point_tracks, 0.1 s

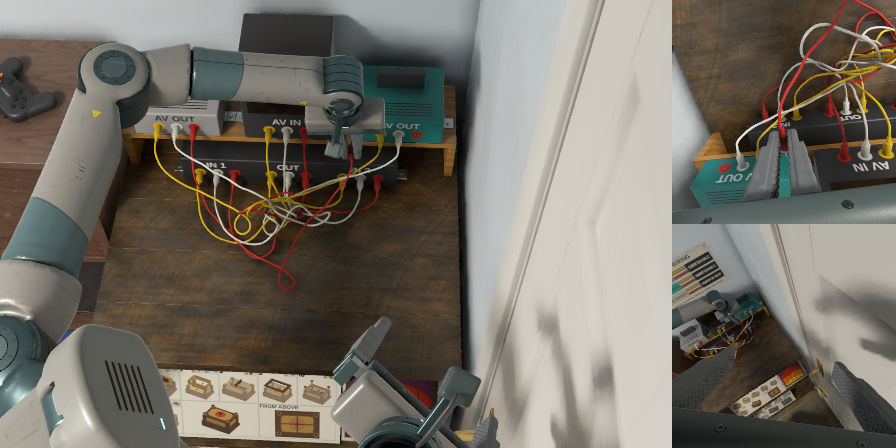R 92 150 922, 23 -19 95, 73 68 -4, 128. L 27 -131 1717, 8 33 94, -100 0 9, 11. Base. Camera 1527, -1 -56 -83
0: (412.2, 429.0, 0.807)
1: (374.4, 326.7, 0.925)
2: (488.0, 432.1, 0.919)
10: (345.4, 120.9, 1.604)
11: (341.6, 149.6, 1.719)
12: (358.8, 149.5, 1.716)
base: (0.000, 0.000, 0.000)

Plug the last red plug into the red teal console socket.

0: (412.4, 428.9, 0.807)
1: (374.4, 326.7, 0.925)
2: (488.0, 432.0, 0.919)
10: (384.9, 116.2, 1.609)
11: (382.6, 144.7, 1.723)
12: (393.7, 144.6, 1.721)
